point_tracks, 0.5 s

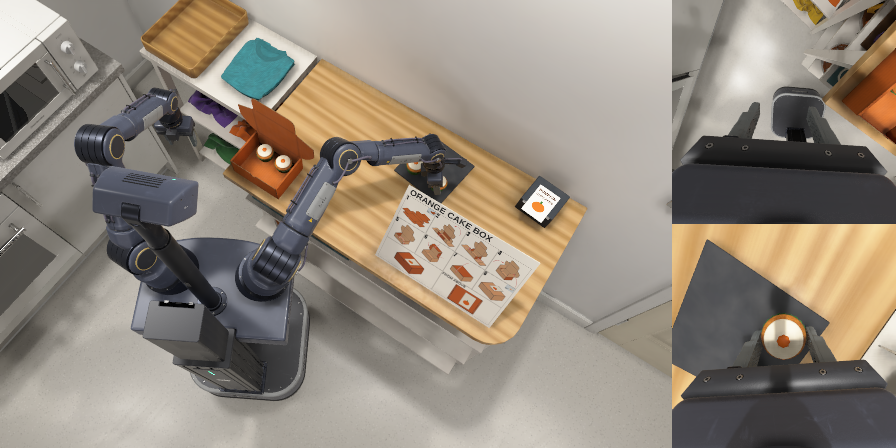R 342 -139 1826, 24 39 89, -8 92 -38, 59. L -501 -270 1770, 0 38 92, 100 6 -3, 66. Base. Camera 1671, 0 -38 -93
0: (433.7, 164.5, 1.719)
1: (436.6, 171.3, 1.841)
2: (436.4, 192.3, 1.811)
10: (171.5, 120.0, 1.659)
11: (195.0, 141.3, 1.769)
12: (168.9, 139.7, 1.772)
base: (0.000, 0.000, 0.000)

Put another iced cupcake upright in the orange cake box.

0: (433.8, 157.3, 1.675)
1: (436.9, 165.2, 1.796)
2: (436.8, 185.7, 1.767)
10: (171.5, 120.0, 1.659)
11: (195.0, 141.2, 1.769)
12: (169.0, 139.7, 1.772)
